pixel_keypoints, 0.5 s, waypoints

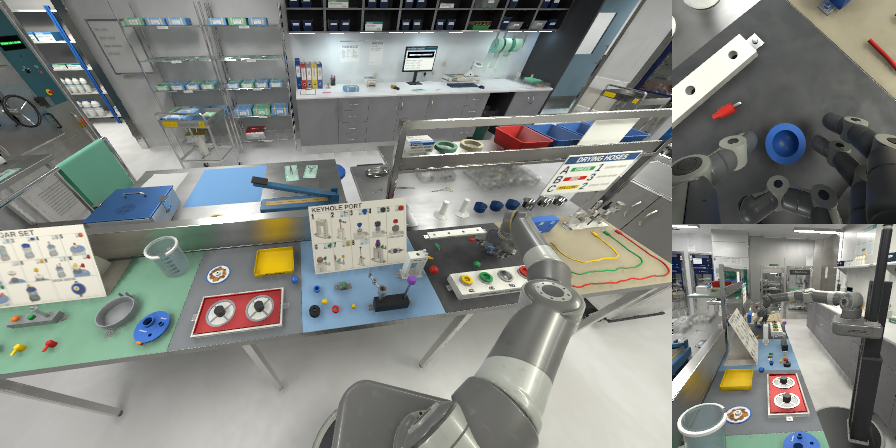R 727 116 1046, 26 44 86, 78 43 -46, 65, tips 0 -45 176, 30 54 178, 0 43 178, -30 -25 119. Base. Camera 838, 0 -73 -68

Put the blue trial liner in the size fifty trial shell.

R663522501646531496660541505t500512500i500488500m500489499r500500500
